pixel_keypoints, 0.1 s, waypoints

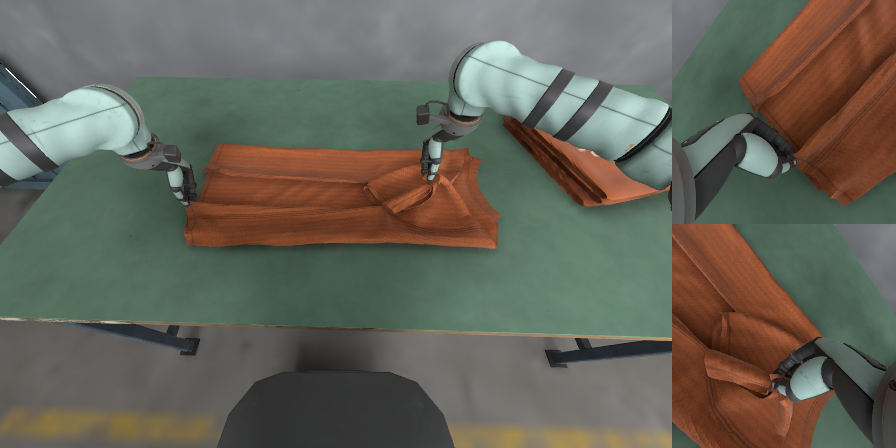R 193 -98 526, 0 89 45, 0 -45 89, 0, tips 13 37 103, 18 48 104, 3 48 104. L -308 -48 530, 0 86 51, 0 51 -86, 0, tips 12 -35 103, 17 -46 105, 4 -46 104. Base. Head 0 45. Camera 469, 0 -53 -85

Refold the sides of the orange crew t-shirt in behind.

R598342545590434543587430542t501510495i499494498m500498499 L336379526t502488495i500509497m499500500 E500500
